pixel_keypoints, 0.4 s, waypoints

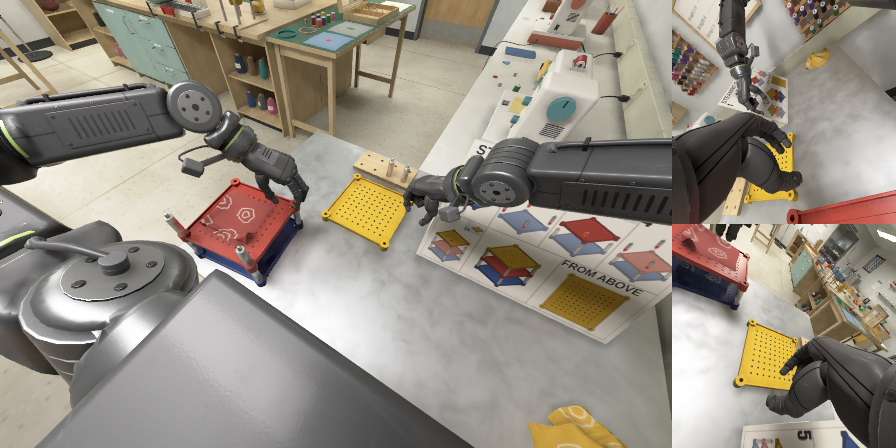R 168 -21 499, 0 61 79, -50 -68 53, 18, tips 13 18 104, 13 61 105, 5 37 62, -8 34 55, -19 34 49. L -99 -47 468, 8 60 80, -98 -8 16, 32, tips 13 -17 105, 20 -61 105, 6 -62 105, -8 -34 55, -18 -32 50. Base. Head 32 54. Camera 560, 0 -58 -81

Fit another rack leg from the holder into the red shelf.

R596417500583492504573476497t500500500i500500500m500500500l500500500 L501347695493422649516412679t500500500i500500500m500500500r500500500l500500500 B500500500
